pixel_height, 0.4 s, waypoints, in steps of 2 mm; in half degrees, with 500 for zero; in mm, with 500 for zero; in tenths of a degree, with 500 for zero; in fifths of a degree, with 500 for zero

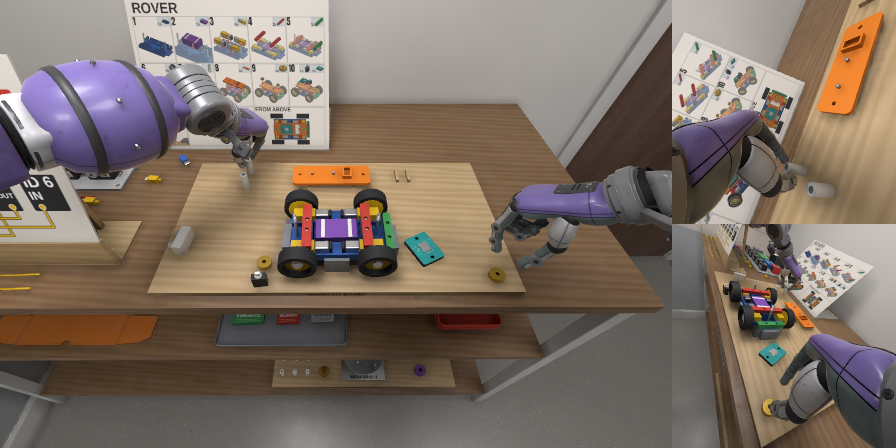R 259 377 260, -12 98 -12, -71 0 70, 13, tips 15 27 124, 15 67 125, 7 44 75, -10 40 66. L -183 405 517, -30 94 17, -50 0 -87, 7, tips 15 -31 124, 15 -62 126, 7 -43 74, -10 -40 66. Base. Head 0 50. Camera 1256, 0 77 64, 100 0 0

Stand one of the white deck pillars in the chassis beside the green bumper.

R511252440500500500501t500500500i500500500m500500500r500500501 L247158424500500500493t500494500i501505500m500500500r500500500 B500500500
